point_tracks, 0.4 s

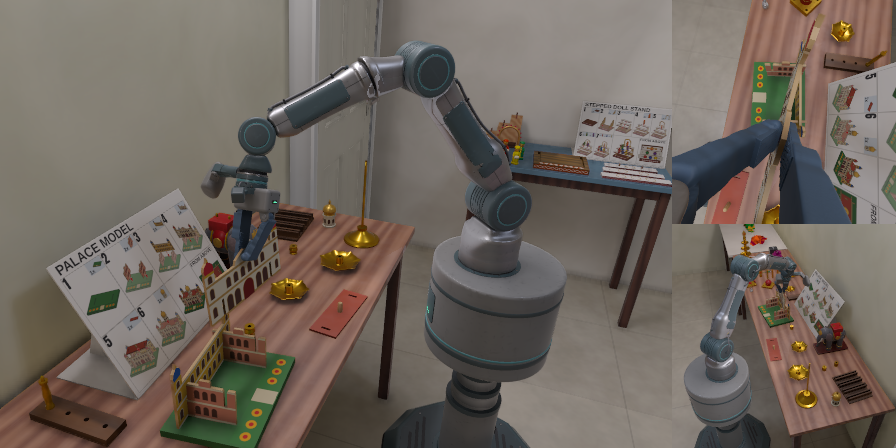R -191 71 1040, -13 99 6, -89 -15 43, 5. Base. Camera 778, 3 -90 -43
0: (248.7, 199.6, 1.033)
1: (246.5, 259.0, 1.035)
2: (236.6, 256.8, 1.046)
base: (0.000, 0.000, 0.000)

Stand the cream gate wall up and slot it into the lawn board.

0: (239.0, 229.8, 0.977)
1: (240.3, 292.5, 0.979)
2: (230.9, 291.3, 0.984)
